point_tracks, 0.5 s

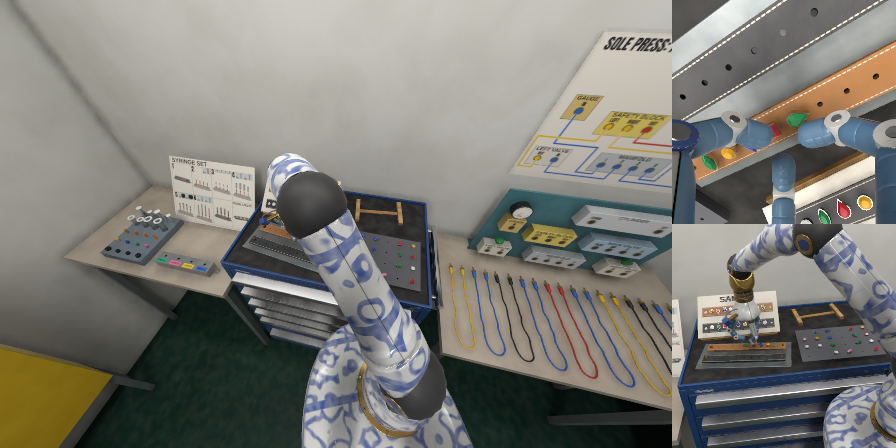R -143 28 781, 0 67 74, -16 -73 66, 21, tips 0 -18 132, 17 10 132, -16 9 132. Base. Camera 1605, 0 -67 -74
0: (288.9, 206.1, 0.692)
1: (294.3, 235.6, 0.768)
2: (293.8, 226.6, 0.795)
3: (0.000, -0.018, 0.132)
4: (0.017, 0.010, 0.132)
5: (-0.016, 0.009, 0.132)
base: (0.000, 0.000, 0.000)

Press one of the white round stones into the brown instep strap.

0: (324.4, 213.4, 0.650)
1: (326.5, 244.0, 0.725)
2: (324.8, 234.0, 0.753)
3: (0.000, -0.019, 0.133)
